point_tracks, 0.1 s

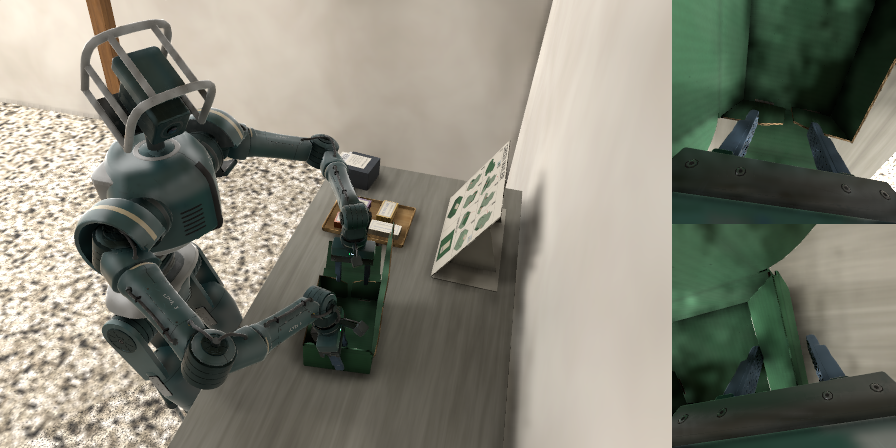R 12 317 1363, 23 70 67, -14 71 -69, 56. L 45 147 1514, 0 79 61, -99 -10 13, 63. Base. Camera 1136, 2 -79 -62
0: (328.0, 324.4, 1.282)
1: (342.0, 339.5, 1.389)
2: (337.7, 366.7, 1.336)
10: (352.7, 243.1, 1.441)
11: (336.5, 275.3, 1.520)
12: (366.8, 278.9, 1.509)
base: (0.000, 0.000, 0.000)

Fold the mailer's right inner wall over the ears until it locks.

0: (326.0, 325.6, 1.293)
1: (341.9, 344.0, 1.394)
2: (337.5, 369.9, 1.338)
10: (354.0, 245.8, 1.448)
11: (336.8, 277.4, 1.526)
12: (367.4, 281.4, 1.517)
